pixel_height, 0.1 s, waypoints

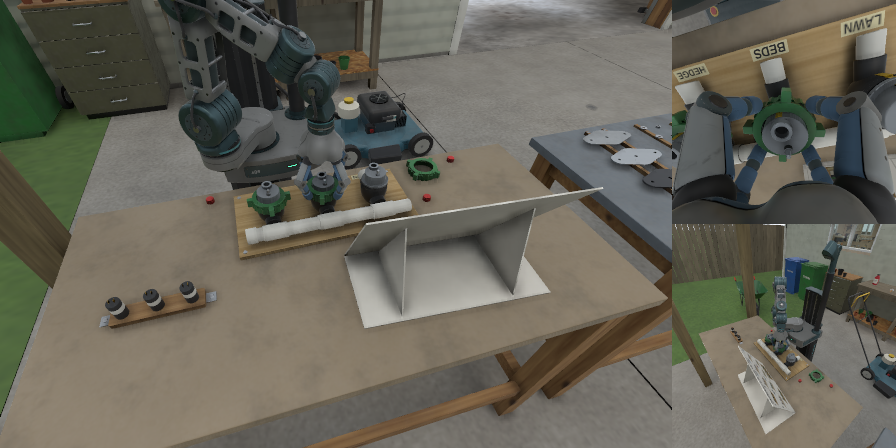R -38 555 678, -1 100 0, 73 1 -69, 81, tips 0 -50 157, 51 0 157, 0 50 157, -49 0 157. Base. Camera 647, -1 72 70, 100 1 0

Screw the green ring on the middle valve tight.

R323183092500606499486t500509498i482500496m500483497r516500497 B500500500
